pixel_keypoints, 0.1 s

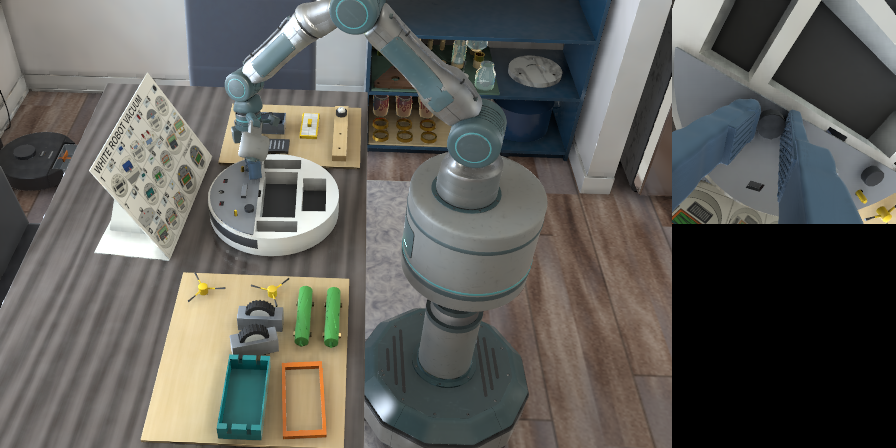R -213 -132 2019, 5 86 51, 30 48 -83, 22. Base. Camera 2103, 2 -74 -67

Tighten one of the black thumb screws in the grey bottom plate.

R416361501418419498417427502 B500500500
